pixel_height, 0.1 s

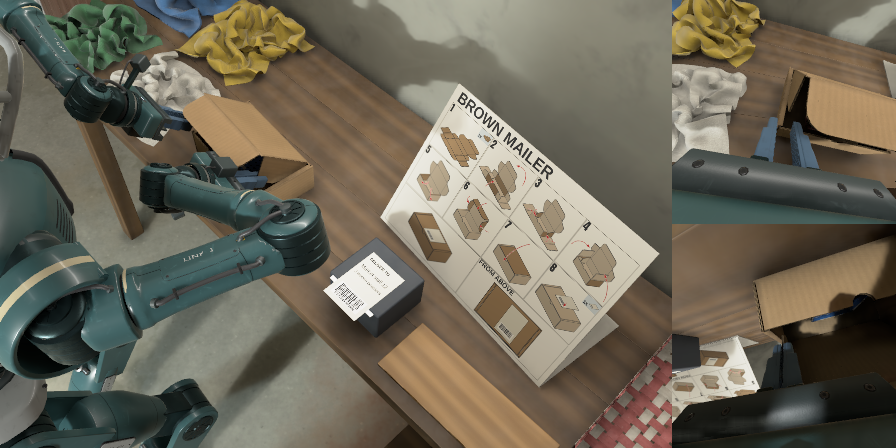R -144 997 816, 67 54 50, -58 -4 81, 2. L -295 983 949, 58 69 43, 62 -3 -78, 20. Base. Camera 1094, 0 81 58, 100 0 0

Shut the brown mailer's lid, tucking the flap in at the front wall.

R257178097500500500498 L171104122492511520520 B500500500
